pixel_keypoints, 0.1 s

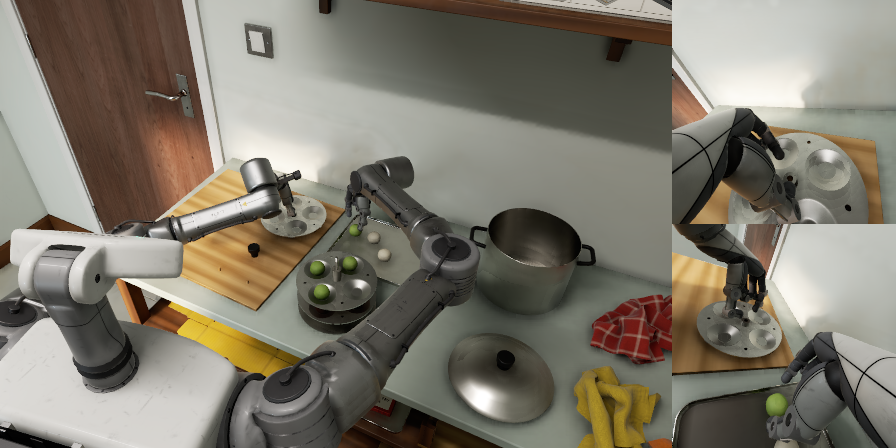R 50 -13 1384, -14 80 58, -39 -58 71, 30, tips 13 19 134, 17 82 136, 7 47 80, -11 44 71. L -123 -50 1456, 33 68 65, 18 63 -76, 18, tips 16 -27 122, 18 -75 124, 7 -47 81, -11 -43 71. Base. Camera 1768, -1 -77 -64

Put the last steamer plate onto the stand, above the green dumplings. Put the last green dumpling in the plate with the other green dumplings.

R526437514521499516517485512t500500500i500500500m500500500r500500500 L438425500456479498455465502t500499500m500500500r500500500 B500500500
